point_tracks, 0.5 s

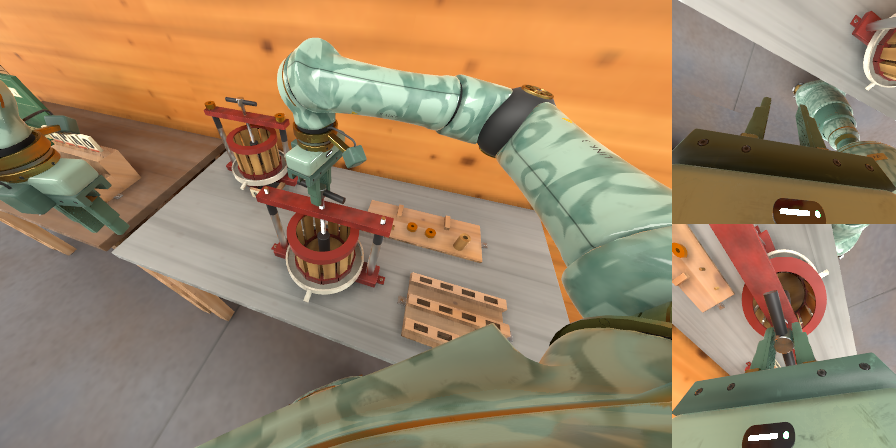R -32 -60 462, 0 62 78, -53 66 -53, 23. L -391 2 381, 0 63 78, 100 8 -6, 36. Base. Camera 1392, 0 -63 -78
0: (315.7, 140.7, 0.368)
1: (325.4, 187.7, 0.473)
2: (313.4, 200.1, 0.450)
10: (30.1, 165.6, 0.287)
11: (120.4, 225.4, 0.379)
12: (89.6, 222.8, 0.382)
base: (0.000, 0.000, 0.000)

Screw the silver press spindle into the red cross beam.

0: (315.7, 141.8, 0.369)
1: (327.7, 194.8, 0.462)
2: (311.7, 193.8, 0.464)
10: (30.1, 165.6, 0.287)
11: (120.4, 225.3, 0.379)
12: (89.6, 222.8, 0.382)
